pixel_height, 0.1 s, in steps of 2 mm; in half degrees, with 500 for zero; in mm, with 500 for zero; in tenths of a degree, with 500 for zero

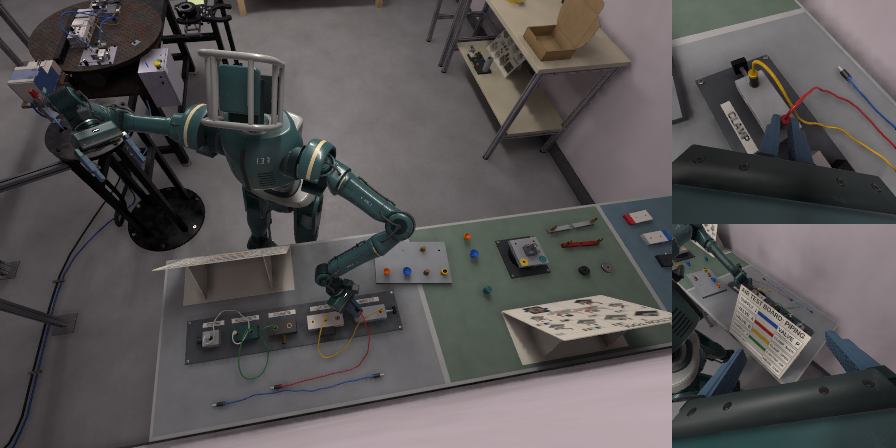R -582 738 580, 57 58 -59, -51 -32 -80, 110. L 108 1177 290, 58 71 -41, -57 0 -82, 12. Base. Camera 2099, 2 88 48, 100 -3 0

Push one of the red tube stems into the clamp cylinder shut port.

R121166681 L357311461500500500488 B500500500
